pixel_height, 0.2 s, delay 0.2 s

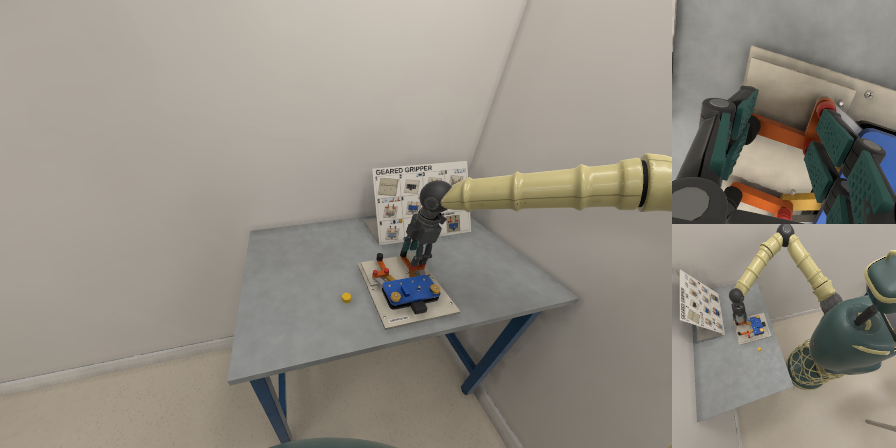R 263 507 564, -3 99 12, 21 12 -97, 55. Base. Camera 577, 0 56 83, 100 0 0

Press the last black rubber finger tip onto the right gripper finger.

R412256055494500499498 B500500500
